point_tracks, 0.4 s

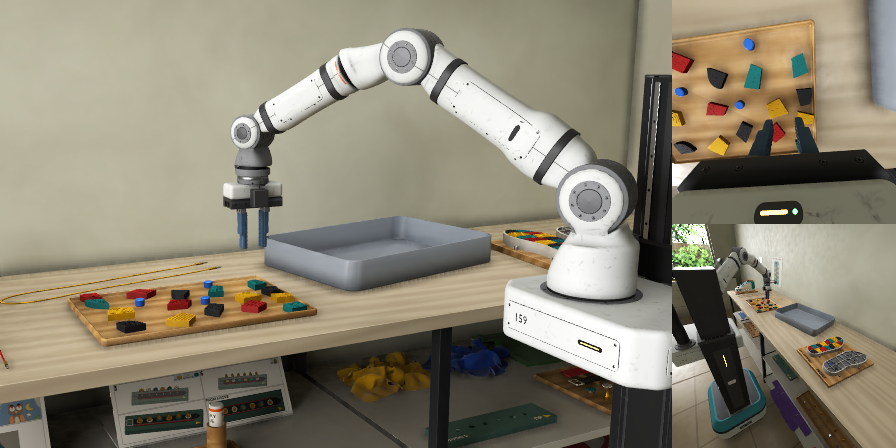R -169 36 1744, -2 98 19, 89 -7 45, 30. Base. Camera 492, 1 -98 -19
0: (251.9, 182.3, 1.721)
1: (240.5, 241.5, 1.733)
2: (263.6, 239.5, 1.755)
base: (0.000, 0.000, 0.000)

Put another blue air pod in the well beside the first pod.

0: (209.5, 200.1, 1.692)
1: (198.2, 260.3, 1.703)
2: (222.1, 258.0, 1.726)
